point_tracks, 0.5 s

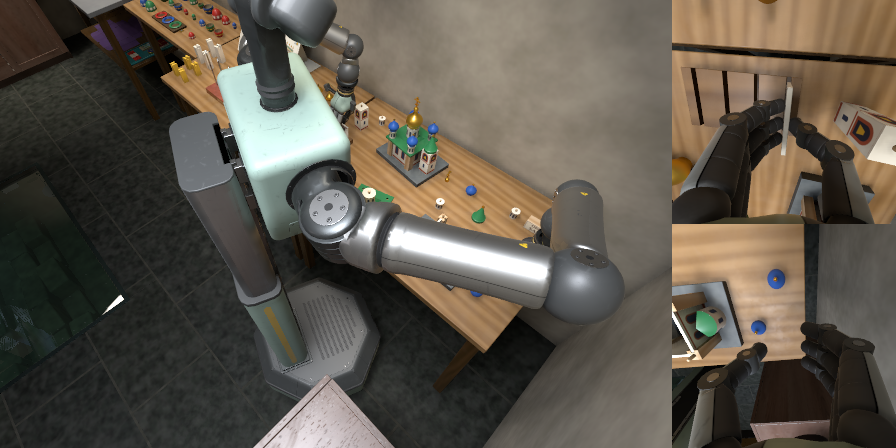R 474 130 965, 5 56 83, 67 59 -44, 39, tips 0 -29 145, 23 27 147, 0 28 147, -23 28 146. L 18 -387 1450, -10 52 85, 73 -55 42, 3, tips 0 13 145, 23 -7 147, 0 -7 147, -23 -7 147. Base. Camera 1865, -5 -56 -82
0: (539.0, 250.5, 0.865)
1: (510.4, 266.5, 0.978)
2: (531.0, 281.6, 0.952)
3: (0.000, -0.029, 0.145)
4: (0.023, 0.027, 0.147)
5: (0.000, 0.028, 0.147)
6: (-0.023, 0.028, 0.146)
10: (343.4, 97.1, 1.348)
11: (341.9, 120.8, 1.455)
12: (337.6, 123.4, 1.446)
13: (0.000, 0.013, 0.145)
14: (0.023, -0.007, 0.147)
15: (0.000, -0.007, 0.147)
16: (-0.023, -0.007, 0.147)
base: (0.000, 0.000, 0.000)

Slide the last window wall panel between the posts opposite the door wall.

0: (538.8, 250.3, 0.866)
1: (510.2, 266.4, 0.978)
2: (530.9, 281.5, 0.952)
4: (0.023, 0.027, 0.146)
10: (346.9, 85.0, 1.281)
11: (345.4, 110.7, 1.388)
12: (340.9, 112.6, 1.381)
13: (0.000, -0.016, 0.126)
14: (0.023, 0.010, 0.138)
15: (0.000, 0.010, 0.138)
16: (-0.023, 0.010, 0.138)
